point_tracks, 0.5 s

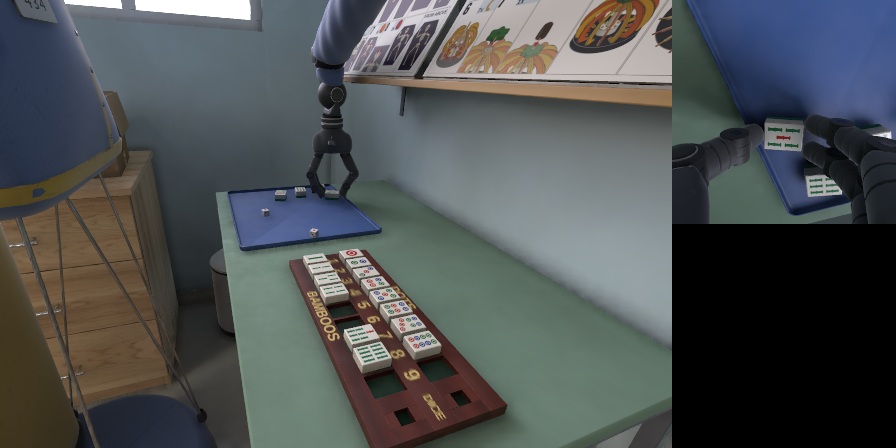R -11 -103 1003, 0 91 41, -100 -3 6, 41, tips 0 -32 177, 15 30 178, -15 31 178. Camera 1141, 3 -92 -40
0: (331.1, 147.6, 0.953)
1: (341.4, 188.5, 1.001)
2: (321.0, 188.0, 1.005)
3: (0.000, -0.032, 0.177)
4: (0.015, 0.030, 0.178)
5: (-0.015, 0.031, 0.178)

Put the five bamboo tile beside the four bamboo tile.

0: (329.8, 147.5, 0.953)
1: (336.9, 188.4, 1.001)
2: (323.0, 188.0, 1.004)
3: (0.000, -0.024, 0.175)
4: (0.015, 0.023, 0.178)
5: (-0.015, 0.024, 0.177)
